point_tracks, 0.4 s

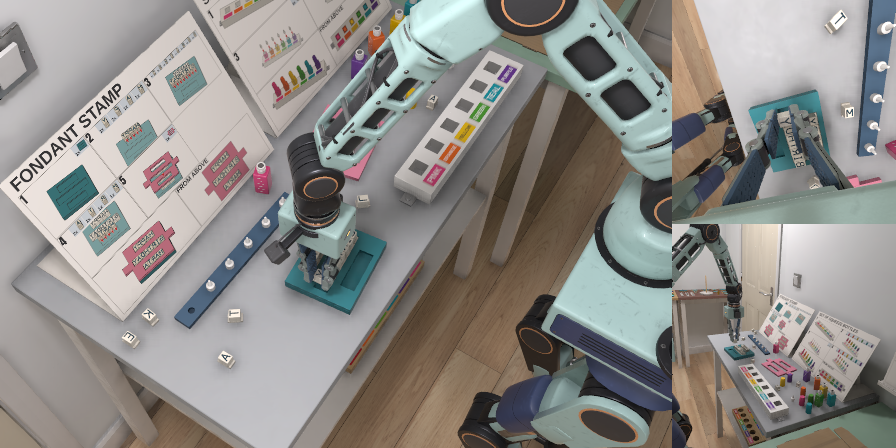R -27 78 1237, 0 54 84, -89 -38 24, 18. Base. Camera 1156, 0 -54 -84
0: (316.8, 232.4, 1.136)
1: (328.8, 277.6, 1.233)
2: (307.5, 268.1, 1.242)
base: (0.000, 0.000, 0.000)

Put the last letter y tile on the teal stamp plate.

0: (317.6, 238.1, 1.154)
1: (328.0, 281.0, 1.252)
2: (310.1, 273.1, 1.260)
